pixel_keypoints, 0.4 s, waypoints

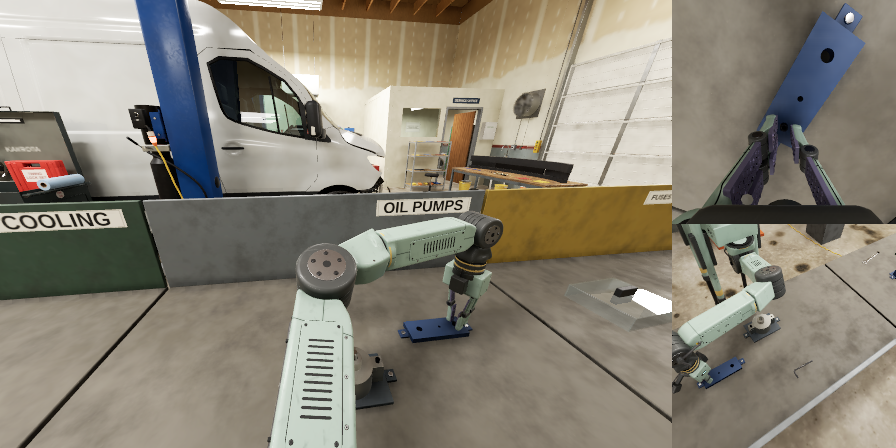R 312 241 579, 0 94 35, -61 -28 75, 16. Base. Camera 465, 0 -94 -35

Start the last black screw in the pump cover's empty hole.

R628579498623641510615634490 B500500500
